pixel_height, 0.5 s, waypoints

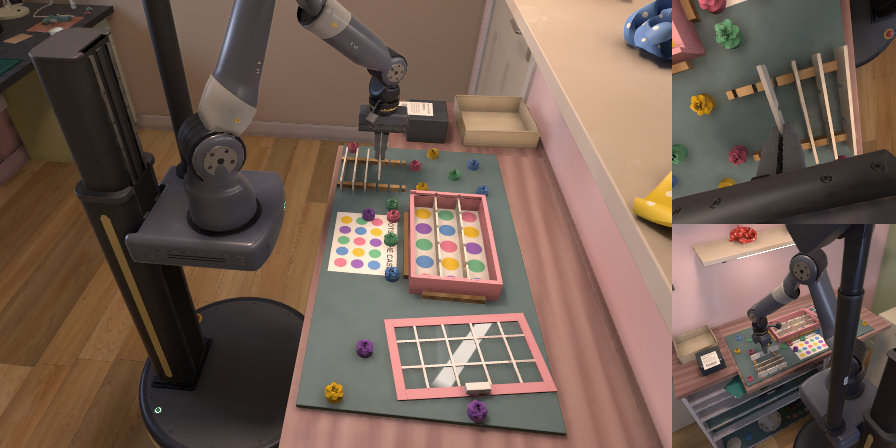R 111 653 1008, 0 100 0, -100 0 9, 3. Base. Camera 734, 0 66 75, 100 0 0

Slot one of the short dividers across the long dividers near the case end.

R403176097500438501501 B500500500
